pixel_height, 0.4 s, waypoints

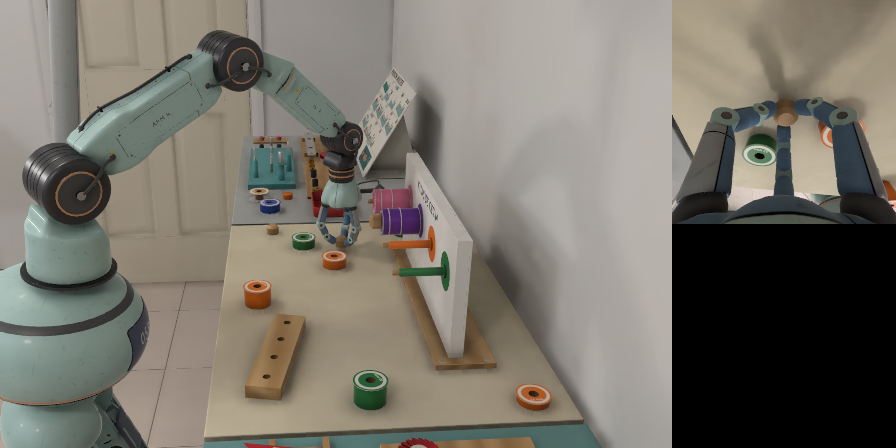R 19 696 1595, 1 100 3, -32 3 -95, 24, tips 0 -18 146, 18 11 146, -18 10 146. Base. Camera 729, 0 38 92, 100 -1 0

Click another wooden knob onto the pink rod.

R340227051527474467485t500513493i482489490m518491490 B500500500
